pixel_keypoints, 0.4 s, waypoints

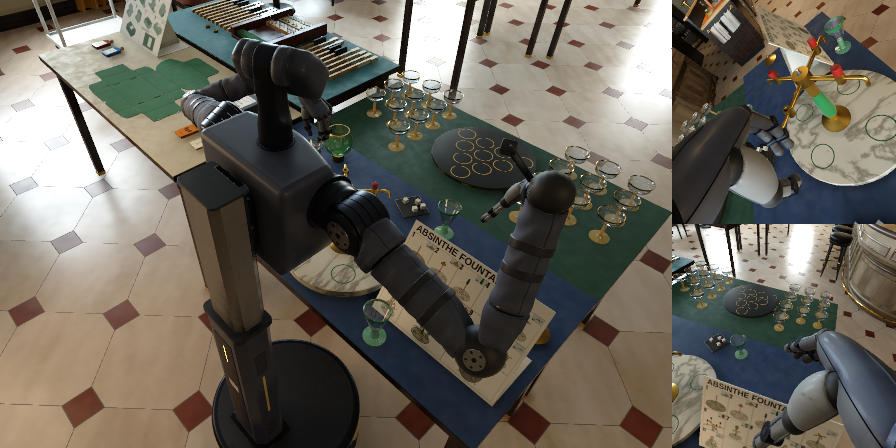R 345 -40 1012, -36 36 86, 73 -47 50, 96, tips 15 -12 123, 21 106 124, 4 106 125, -13 107 122, -28 104 102. L -64 -276 1521, 0 72 70, -75 -46 47, 30, tips 15 -24 124, 24 -69 125, 6 -69 126, -10 -40 66, -22 -39 59. Base. Camera 1193, 2 -72 -70

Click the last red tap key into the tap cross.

R706431500t500500500i500500500m500500500r500500500l500500500 L478311543471358538487363544t500499501i500500500m500500500r500500500l500500500 B500500500
